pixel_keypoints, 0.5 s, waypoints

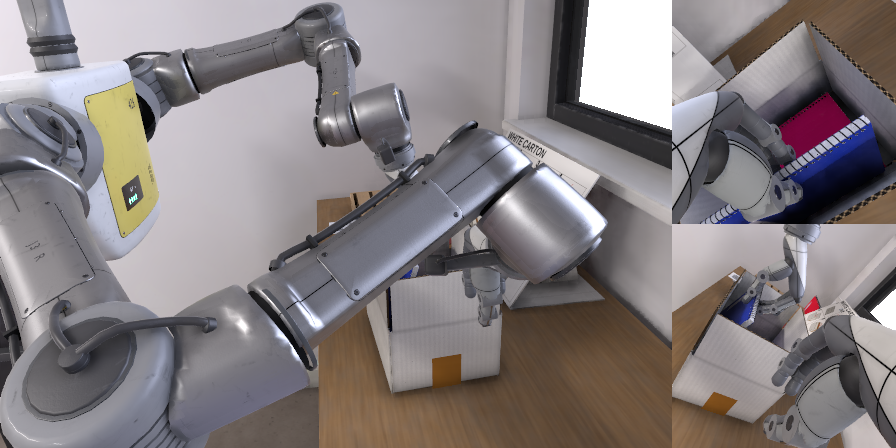R 181 97 619, 11 79 61, 6 -62 79, 29, tips 15 28 134, 25 74 135, 7 74 136, -11 74 131. L 112 45 834, -31 89 33, -95 -25 -21, 4, tips 16 -36 134, 25 -57 135, 6 -57 134, -12 -57 131. Base. Camera 1365, -9 -92 -38

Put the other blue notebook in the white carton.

R651502500648639497640591503t500500500i500500500m500500500r500500500 L599451508576549512592552512t500501500i499498500m500498500r500498500 B500500500
